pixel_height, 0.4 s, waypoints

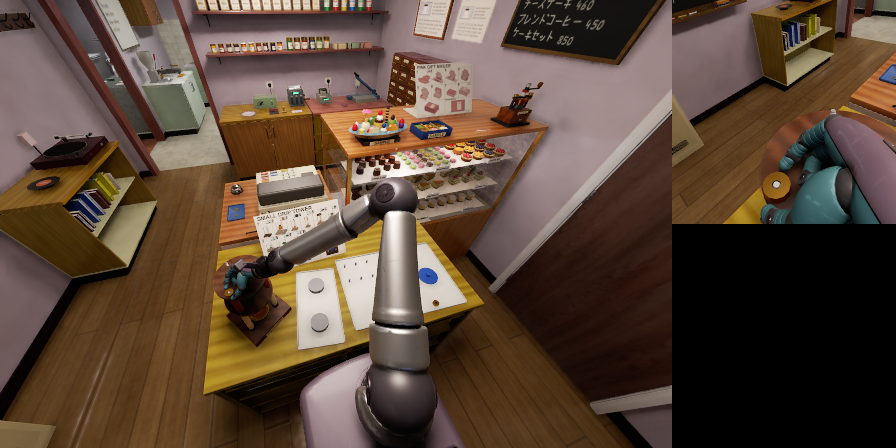R -339 658 365, -49 74 -45, -68 0 74, 22, tips 15 21 124, 15 73 125, 6 44 74, -10 41 64, -21 39 57. Base. Camera 978, 0 70 72, 100 0 0

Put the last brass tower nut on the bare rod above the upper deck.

R230287334501499499499t500501500i500500500m500500500r500500501l500500502 B500500500
